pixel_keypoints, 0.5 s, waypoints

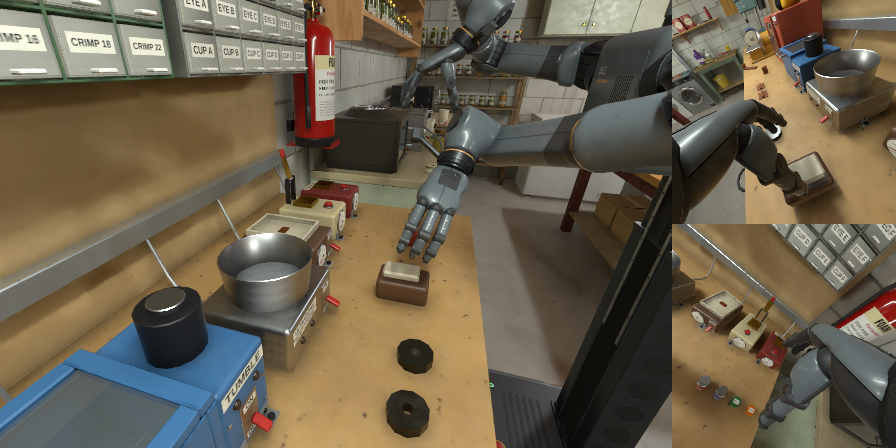R 229 -294 809, -1 90 43, -95 -14 27, 96, tips 17 -13 122, 29 106 124, 6 107 125, -18 107 121. L 139 21 607, -31 83 46, 30 -37 88, 88, tips 17 6 124, 28 -99 125, 6 -99 124, -17 -99 121. Camera 420, 1 -90 -43

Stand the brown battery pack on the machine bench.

R599237500 L607416479579491478574524483t500499500i500500500m500501500r500500500
